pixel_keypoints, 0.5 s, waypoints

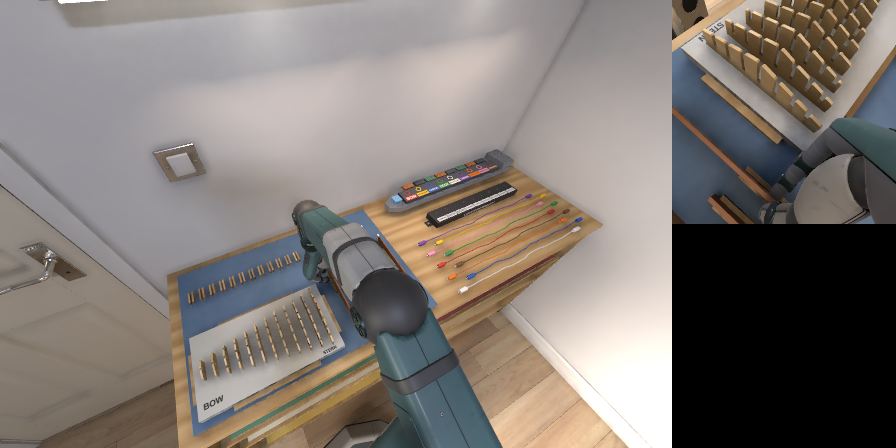R -13 157 787, 61 43 67, -67 73 14, 0, tips 16 36 124, 16 57 126, 6 44 66. Base. Head 52 49. Camera 1562, 0 -66 -75

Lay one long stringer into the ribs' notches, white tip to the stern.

R465557492495573493491580493t501504499i501494498m500500500 B500500500
